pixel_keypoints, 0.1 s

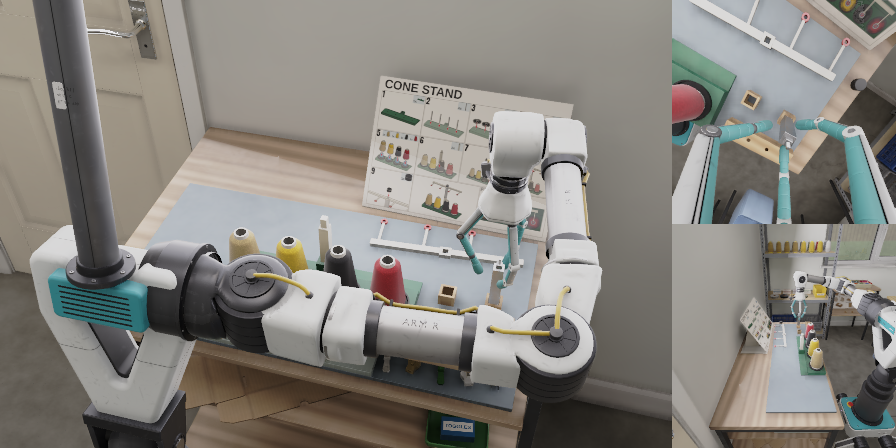R 281 84 1365, 3 74 67, 96 17 -23, 40, tips 0 -26 199, 23 14 199, -23 13 200. Base. Camera 1103, -4 -74 -68

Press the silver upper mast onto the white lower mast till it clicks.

R664496500638565501675575500t500501500i500500500m500500500
